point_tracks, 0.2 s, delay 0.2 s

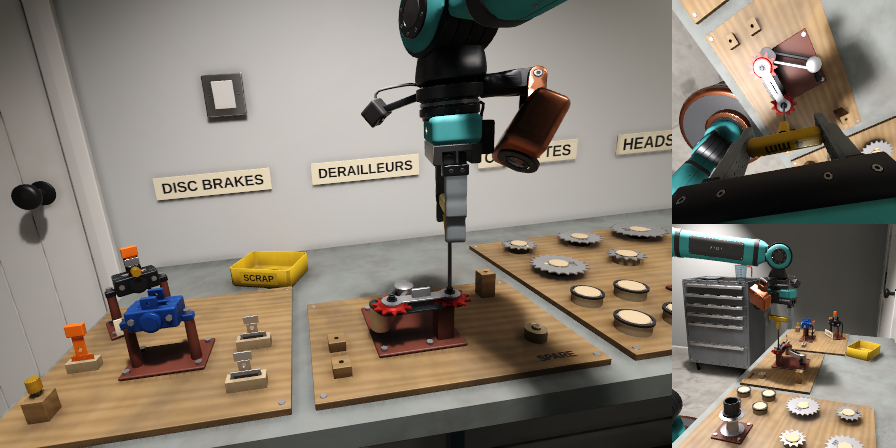R 136 -4 428, 9 96 26, 16 -27 95, 75. Camera 1108, -8 -96 -26
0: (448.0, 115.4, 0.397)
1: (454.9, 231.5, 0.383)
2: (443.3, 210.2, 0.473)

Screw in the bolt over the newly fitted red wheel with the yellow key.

0: (447.9, 117.3, 0.398)
1: (424.1, 229.3, 0.406)
2: (470.6, 214.1, 0.451)
